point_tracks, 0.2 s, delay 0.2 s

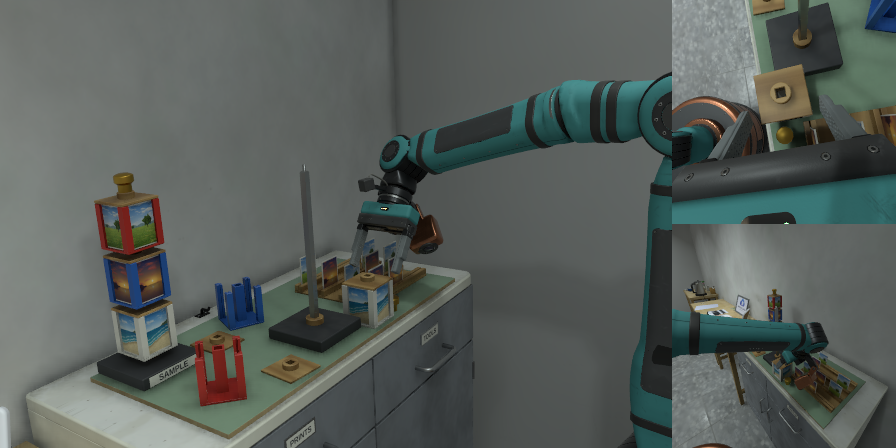R 77 78 1267, -29 93 -23, -81 -11 58, 86. Camera 520, -6 -96 -26
0: (390.8, 206.0, 1.295)
1: (397.8, 266.6, 1.237)
2: (352.1, 258.9, 1.298)

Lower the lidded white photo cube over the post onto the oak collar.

0: (391.4, 224.6, 1.306)
1: (398.4, 285.5, 1.247)
2: (353.0, 277.0, 1.308)
